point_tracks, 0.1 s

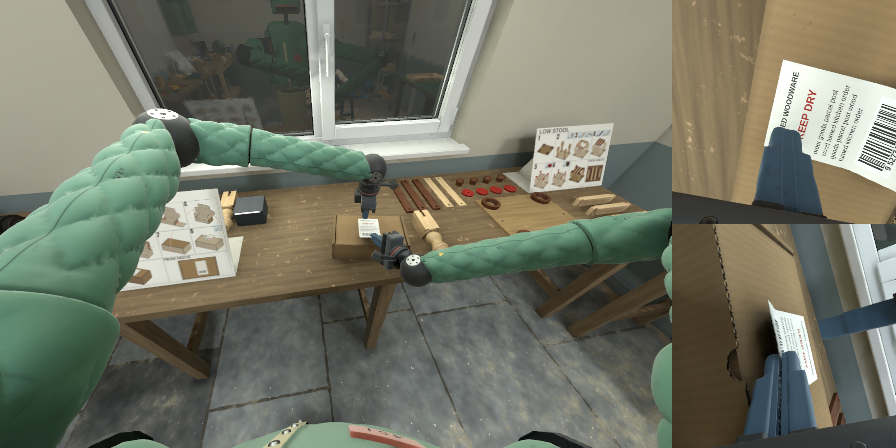R 134 46 777, -40 -38 83, 1 -91 -40, 0. L 108 -33 830, 0 63 78, -4 78 -63, 0. Base. Head 0 43. Camera 666, 0 -72 -69
0: (395.3, 253.1, 0.677)
1: (373.3, 238.8, 0.781)
2: (373.8, 233.6, 0.773)
10: (367.7, 190.0, 0.736)
11: (364.2, 216.1, 0.823)
12: (364.0, 212.0, 0.836)
base: (0.000, 0.000, 0.000)
head: (0.000, 0.749)

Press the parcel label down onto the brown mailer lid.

0: (395.2, 253.3, 0.676)
1: (373.2, 239.0, 0.780)
2: (373.7, 233.9, 0.772)
10: (371.9, 195.4, 0.750)
11: (368.2, 220.4, 0.838)
12: (367.9, 216.3, 0.850)
base: (0.000, 0.000, 0.001)
